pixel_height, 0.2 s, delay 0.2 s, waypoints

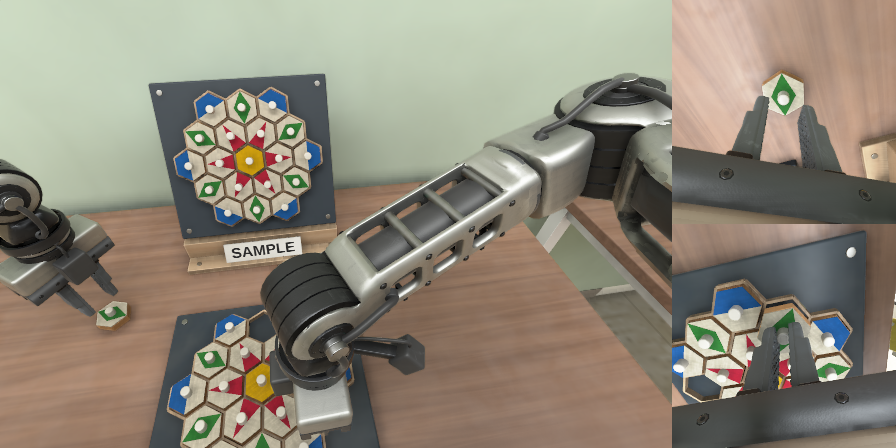R -18 419 127, 0 100 0, 17 -1 -98, 11. L -364 424 268, 0 100 0, 41 0 91, 29. Base. Camera 484, 0 70 71, 100 0 0

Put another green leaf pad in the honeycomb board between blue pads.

R318399062500501500489 L096297060500499500500 B500500500
